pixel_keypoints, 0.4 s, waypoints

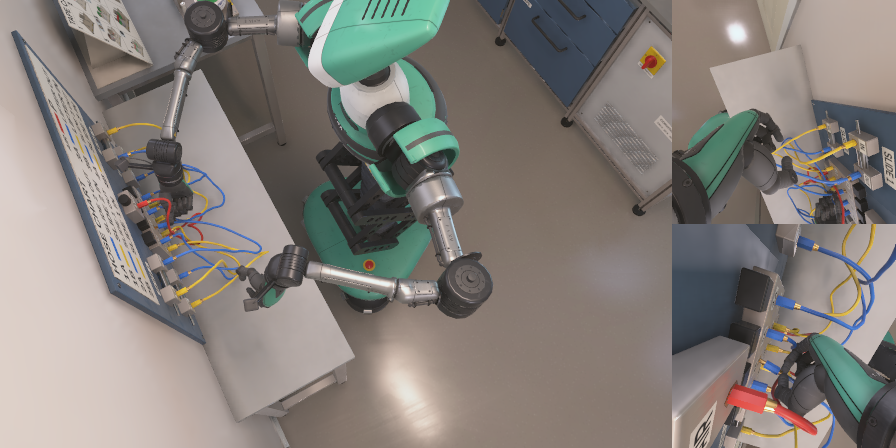R -419 6 1335, 5 98 18, -16 -17 97, 0, tips 18 37 106, 19 52 109, 7 45 63, -10 43 55, -22 42 51. L -206 129 1159, -74 -20 64, -29 -77 -57, 14, tips 18 -27 106, 17 -68 108, 6 -43 74, -10 -40 66, -21 -39 59. Base. Camera 2209, -2 -36 -93

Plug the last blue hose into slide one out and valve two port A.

R328430501333500498334498503t503522484i505478482m500500500r500500500l500500500 L442608500403576499410595502t500500500i500500500m501499499r500500500l501500500 B500500500
